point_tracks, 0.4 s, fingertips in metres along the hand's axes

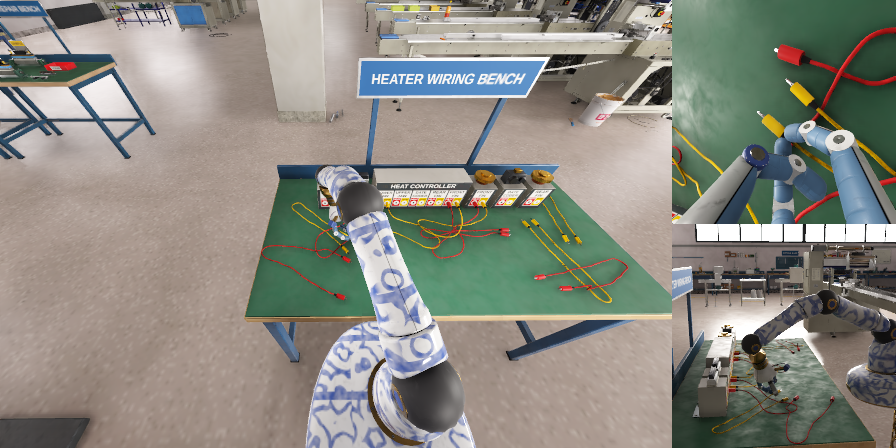R 54 47 861, 34 83 44, -62 -15 77, 14, tips 0 28 100, 10 3 143, -6 2 141. Base. Head 0 49. Camera 711, 0 -66 -75
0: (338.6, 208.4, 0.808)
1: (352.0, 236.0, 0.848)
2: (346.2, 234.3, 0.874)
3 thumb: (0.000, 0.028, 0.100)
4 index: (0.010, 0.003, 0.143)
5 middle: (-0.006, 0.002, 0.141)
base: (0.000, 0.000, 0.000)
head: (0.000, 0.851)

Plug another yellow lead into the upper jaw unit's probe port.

0: (329.3, 202.8, 0.779)
1: (347.2, 224.8, 0.844)
2: (342.5, 225.7, 0.854)
4 index: (0.003, 0.004, 0.140)
5 middle: (0.001, 0.001, 0.137)
